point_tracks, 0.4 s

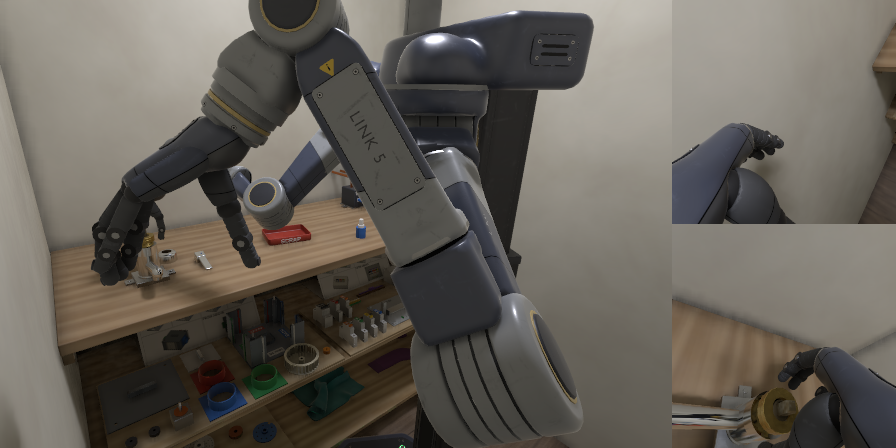R -498 31 971, -1 94 33, -98 6 -19, 67, tips 15 5 124, 24 88 125, 6 87 126, -10 40 66, -21 39 60. L -143 34 363, -1 94 33, 99 -3 12, 96, tips 15 12 123, 21 -106 124, 4 -106 125, -13 -107 122, -28 -104 102. Base. Camera 480, 1 -94 -33
0: (134.8, 189.9, 0.931)
1: (160.5, 233.9, 0.979)
2: (124.1, 236.0, 0.962)
3: (0.015, 0.005, 0.124)
4: (0.024, 0.088, 0.125)
5: (0.006, 0.087, 0.126)
6: (-0.010, 0.040, 0.066)
7: (-0.021, 0.039, 0.060)
10: (170.6, 130.9, 0.322)
11: (248.7, 255.6, 0.370)
12: (123.8, 260.8, 0.356)
13: (0.015, 0.012, 0.123)
14: (0.021, -0.106, 0.124)
15: (0.004, -0.106, 0.125)
16: (-0.013, -0.107, 0.122)
17: (-0.028, -0.104, 0.102)
base: (0.000, 0.000, 0.000)

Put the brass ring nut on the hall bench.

0: (134.9, 189.9, 0.932)
1: (154.9, 234.3, 0.977)
2: (130.2, 235.7, 0.966)
3: (0.015, 0.021, 0.124)
4: (0.023, 0.075, 0.125)
5: (0.006, 0.074, 0.125)
6: (-0.010, 0.040, 0.065)
10: (170.8, 130.4, 0.324)
11: (248.6, 254.8, 0.371)
12: (124.1, 260.0, 0.357)
